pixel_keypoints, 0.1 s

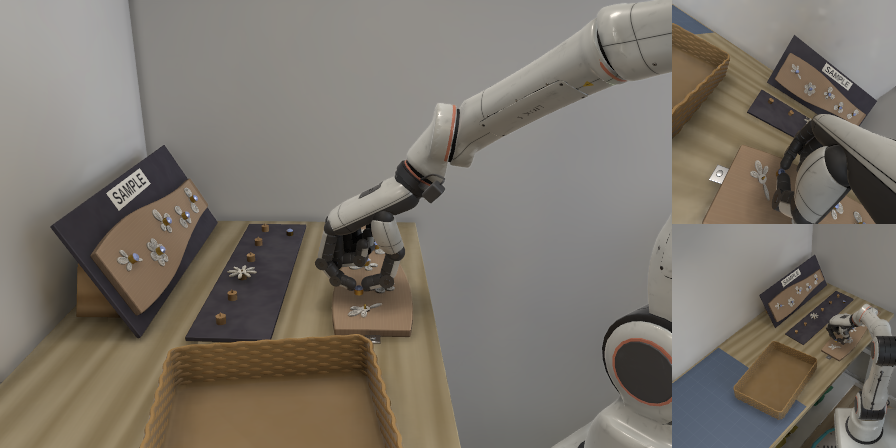R 36 107 987, -1 94 34, -97 -9 22, 0, tips 22 50 155, 27 79 157, 9 63 95, -14 59 84, -30 57 76. Base. Camera 482, -1 -94 -35

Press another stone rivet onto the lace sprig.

R518489514523592514511589515t501505498i500496498m500500499r500501499l500501499
